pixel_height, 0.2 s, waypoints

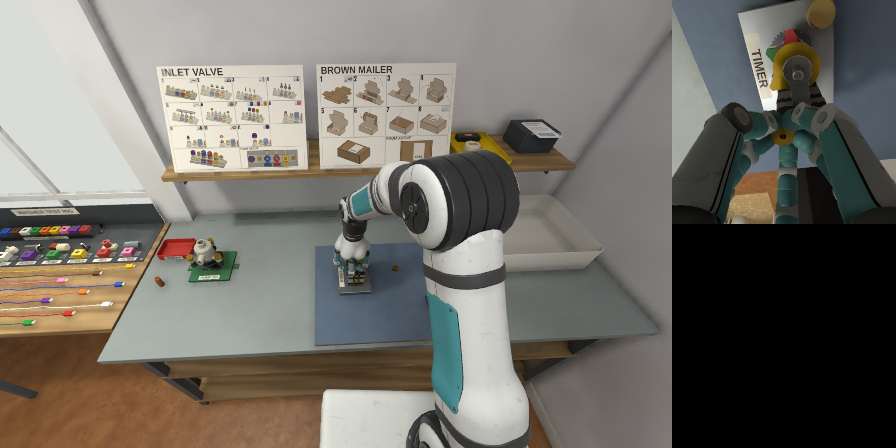R 50 716 523, 0 100 0, 51 0 -86, 15, tips 0 -15 146, 12 -7 146, 9 12 145, -6 16 146, -17 -4 146. Base. Camera 857, 0 71 71, 100 0 0

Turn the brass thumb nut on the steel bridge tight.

R350265141500504500486t501515492i485515489m482489488r503473484l523501486 B500500500
